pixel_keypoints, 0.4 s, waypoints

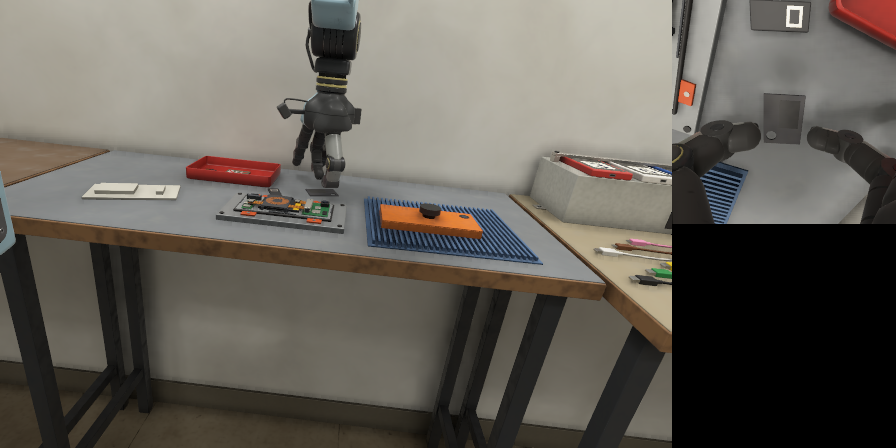R -27 -89 827, -10 93 36, -29 -38 88, 43, tips 0 -34 158, 30 125 157, 0 32 160, -30 125 157. Camera 254, 10 -92 -37

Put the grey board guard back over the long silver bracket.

R489365509489458507481444512t500499500i500501500m500500500r500500500
